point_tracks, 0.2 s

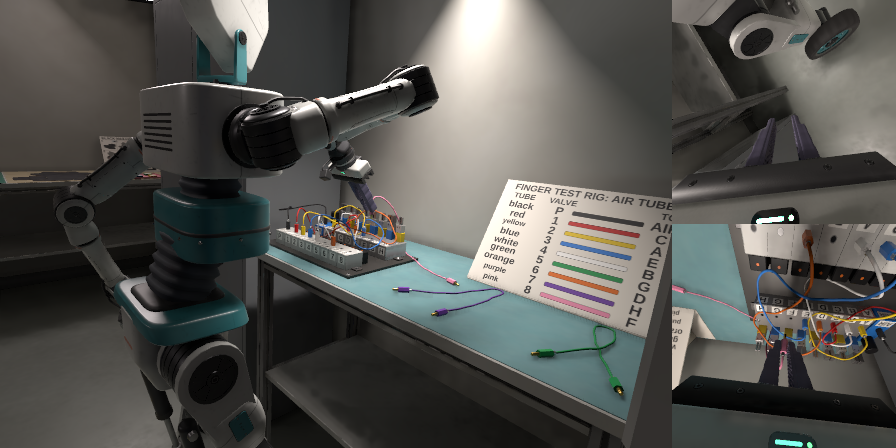R 102 -53 1191, 44 70 57, -64 -20 74, 12. L -532 401 1282, 45 82 36, -85 52 -12, 30. Base. Camera 1207, 5 -98 -21
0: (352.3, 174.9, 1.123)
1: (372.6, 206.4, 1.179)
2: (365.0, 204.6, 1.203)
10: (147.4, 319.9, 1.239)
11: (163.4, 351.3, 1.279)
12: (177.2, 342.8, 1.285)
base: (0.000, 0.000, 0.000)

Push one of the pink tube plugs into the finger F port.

0: (351.3, 187.6, 1.142)
1: (370.2, 217.1, 1.204)
2: (365.4, 215.8, 1.219)
10: (147.3, 319.9, 1.239)
11: (163.4, 351.3, 1.279)
12: (177.1, 342.8, 1.285)
